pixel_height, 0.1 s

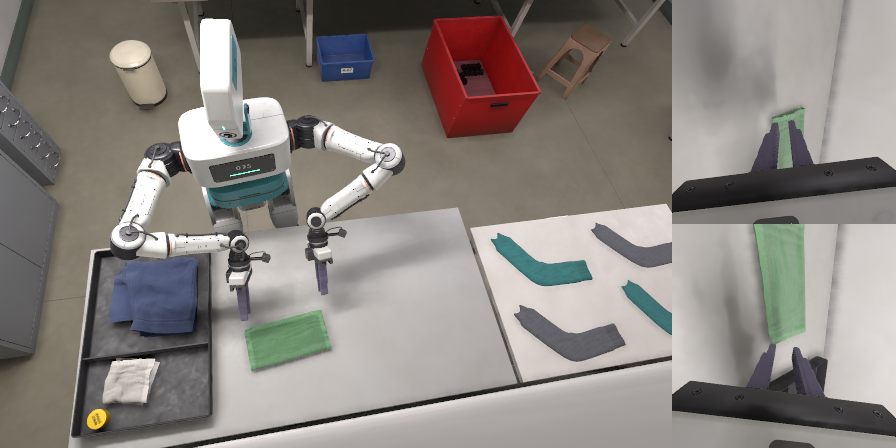R -213 1337 334, 7 72 -69, -3 -69 -72, 31. L 43 1329 420, 12 71 -69, 32 -69 -65, 18. Base. Camera 1429, 6 89 45, 100 -7 0

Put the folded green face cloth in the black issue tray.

R247313097505511491508 L326285111502499502500
